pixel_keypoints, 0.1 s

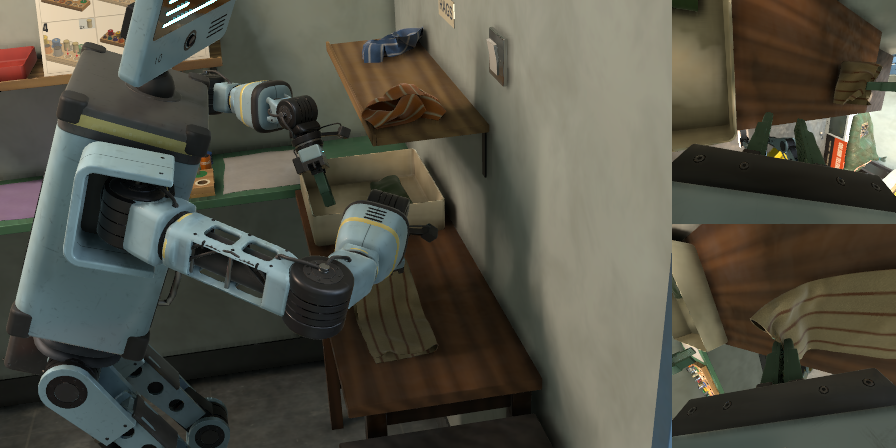R 89 90 1772, 0 53 85, 27 82 -51, 3. L -15 -52 2003, 34 94 -3, -9 0 -100, 31. Base. Camera 994, -8 -89 -45

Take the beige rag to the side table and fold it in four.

R552537485547572487550584489 L474388500 B500500500
